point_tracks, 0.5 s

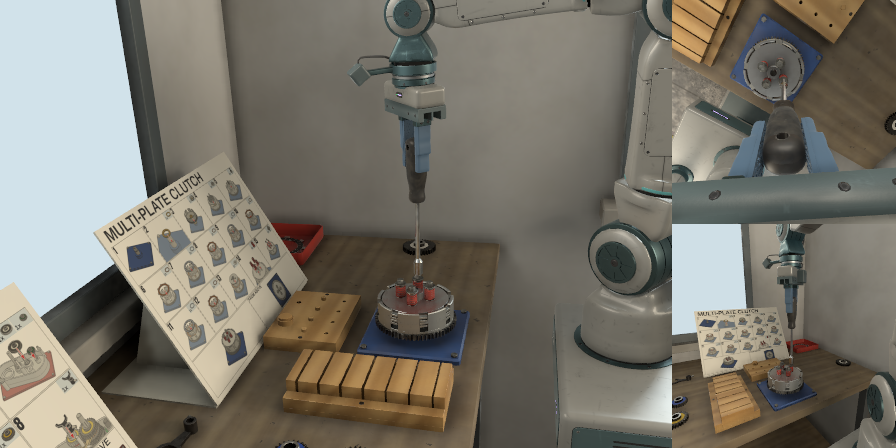R 124 -98 1057, 7 93 35, -37 -30 88, 31. Base. Camera 1402, -6 -93 -35
0: (412.5, 82.7, 1.014)
1: (422.7, 164.0, 1.034)
2: (407.0, 156.6, 1.079)
base: (0.000, 0.000, 0.000)

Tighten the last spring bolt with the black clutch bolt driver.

0: (412.5, 83.5, 1.014)
1: (407.1, 164.4, 1.042)
2: (422.2, 157.9, 1.070)
